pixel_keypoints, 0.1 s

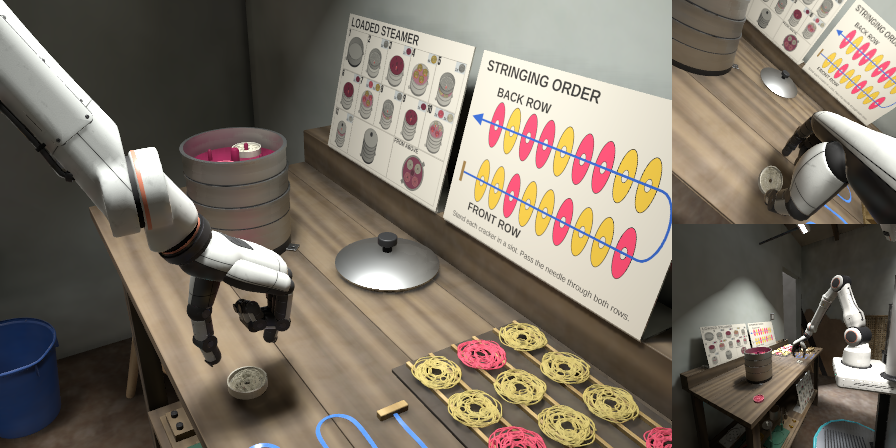R -128 160 884, -3 90 43, 81 -23 55, 43, tips 21 22 177, 21 111 178, 9 62 105, -14 57 93, -30 56 84. Base. Camera 613, -1 -89 -45

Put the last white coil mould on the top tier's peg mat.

R401581495387707497429677500t500500500i500501500m500500499r500500500l500500499 B500500500
